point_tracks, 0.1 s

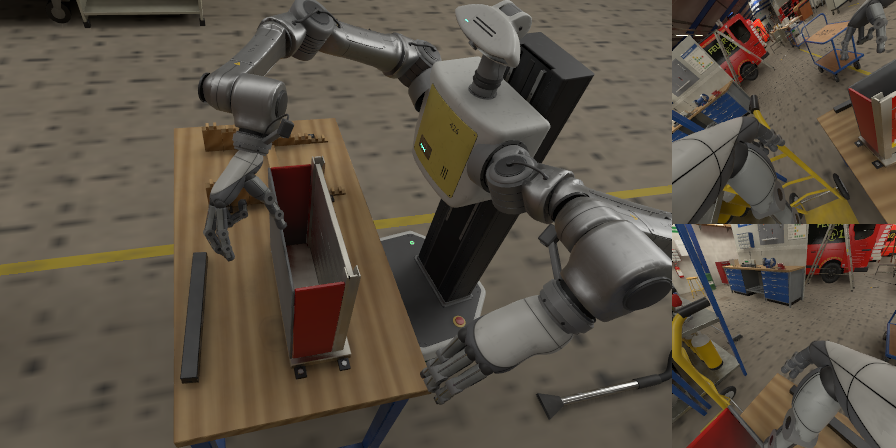R -141 22 774, 33 86 39, -84 46 -30, 90, tips 10 -1 134, 26 105 136, 7 106 136, -10 43 72. L 184 191 607, -9 64 76, 93 -22 30, 104, tips 9 10 133, 25 -112 135, 6 -113 135, -11 -113 131. Base. Camera 970, 9 -65 -76
0: (225.1, 173.6, 0.727)
1: (281.8, 221.2, 0.791)
2: (225.5, 250.6, 0.757)
3: (0.010, -0.001, 0.134)
4: (0.026, 0.105, 0.136)
5: (0.007, 0.106, 0.136)
6: (-0.010, 0.043, 0.072)
10: (502.0, 320.6, 0.516)
11: (505.8, 348.7, 0.625)
12: (429.9, 376.8, 0.588)
13: (0.009, 0.010, 0.133)
14: (0.025, -0.112, 0.135)
15: (0.006, -0.113, 0.135)
16: (-0.011, -0.113, 0.131)
base: (0.000, 0.000, 0.000)

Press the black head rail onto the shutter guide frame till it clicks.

0: (205.7, 179.2, 0.758)
1: (257.1, 228.1, 0.817)
2: (209.2, 250.9, 0.790)
3: (0.012, 0.006, 0.134)
4: (0.026, 0.096, 0.135)
5: (0.007, 0.095, 0.136)
10: (501.7, 320.2, 0.516)
11: (505.5, 348.5, 0.625)
12: (429.6, 376.5, 0.588)
